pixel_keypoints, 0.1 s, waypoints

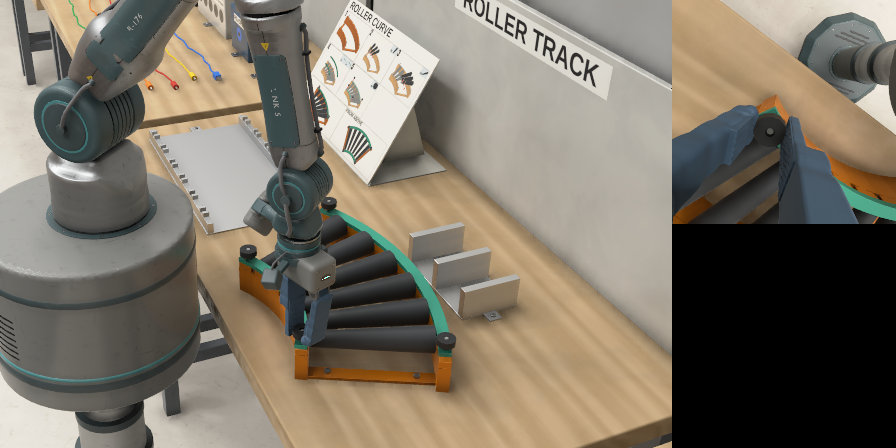R -60 158 1462, -4 85 52, -67 -41 61, 26. Base. Camera 1838, 3 -85 -52

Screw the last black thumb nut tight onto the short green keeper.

R467554501465656505467644498 B500499500
